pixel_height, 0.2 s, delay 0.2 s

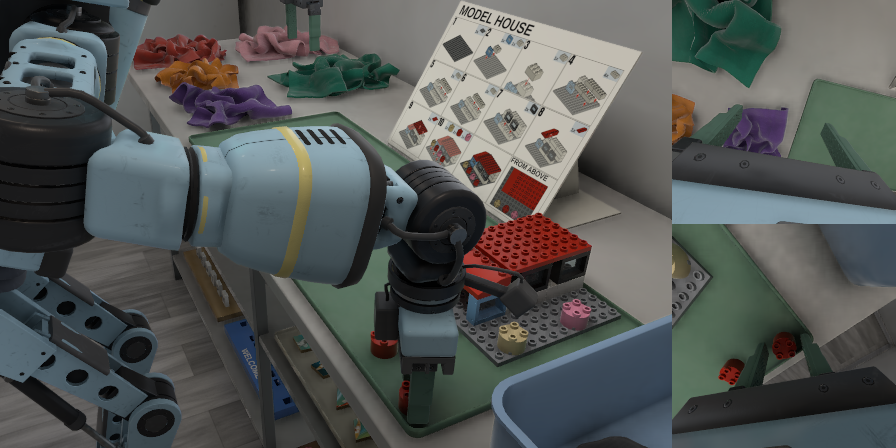R 81 465 473, 0 100 0, -1 0 -100, 46. L -71 328 1384, 0 100 0, 44 0 -90, 110. Base. Camera 490, 0 50 87, 100 0 0

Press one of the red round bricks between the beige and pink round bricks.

R415390025500500500454 L302038162 B500500500
